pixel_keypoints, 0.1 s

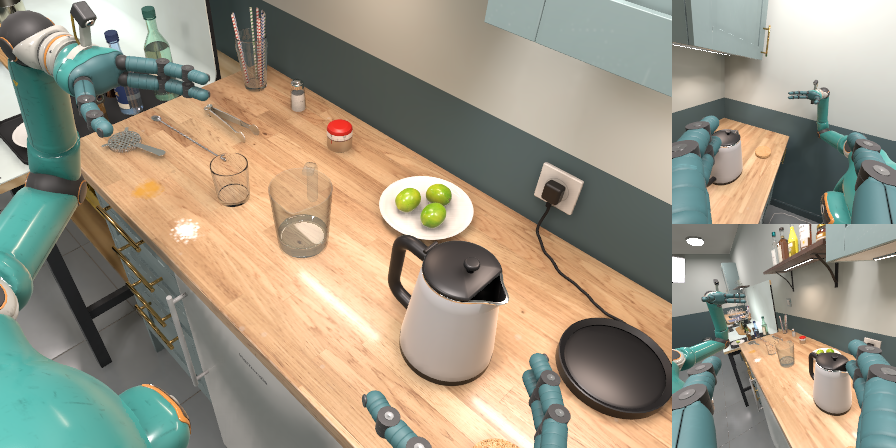R 106 142 489, -25 -62 74, 97 -11 23, 126, tips 0 -75 146, 12 74 147, -12 74 147. L -217 -143 692, 82 45 -36, -56 48 -68, 126, tips 0 75 145, 12 -74 147, -12 -74 147. Camera 847, 0 -72 -69

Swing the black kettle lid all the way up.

Lt500499500i500501500m500501500
